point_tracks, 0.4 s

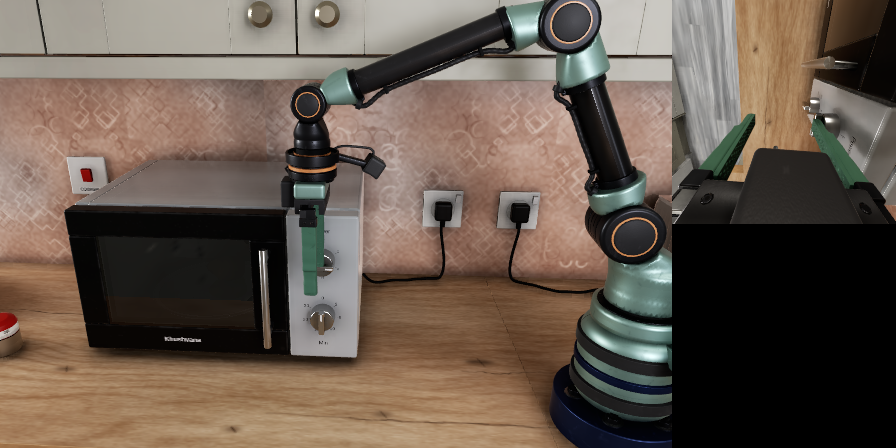R -30 66 750, 0 94 35, 8 -35 94, 80. Camera 490, 0 -94 -35
0: (312.0, 188.1, 0.709)
1: (309.1, 286.6, 0.703)
2: (317.3, 255.9, 0.797)

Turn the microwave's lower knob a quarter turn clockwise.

0: (315.3, 193.2, 0.688)
1: (306.8, 294.3, 0.684)
2: (315.4, 261.7, 0.777)
